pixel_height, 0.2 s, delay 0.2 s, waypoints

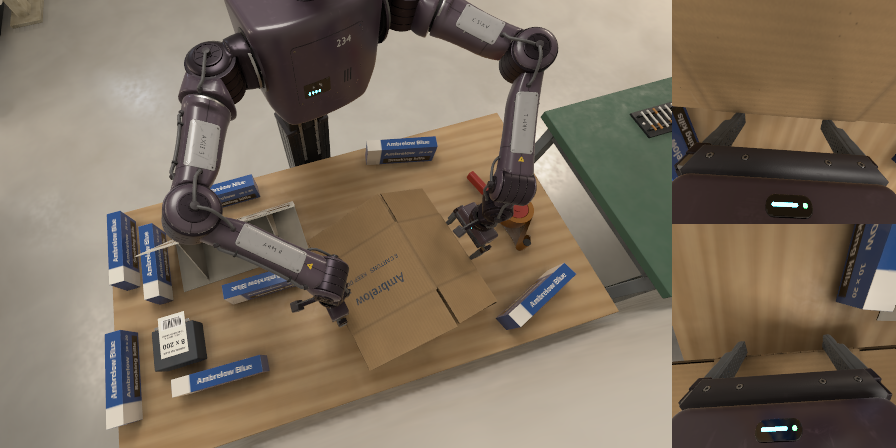R -35 954 155, -1 100 0, -44 0 90, 110. L 345 942 339, -11 99 -5, -44 0 90, 110. Base. Camera 1069, -2 92 38, 100 3 0

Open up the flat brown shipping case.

R332301118500499499500 L459238128499500502500 B500500500
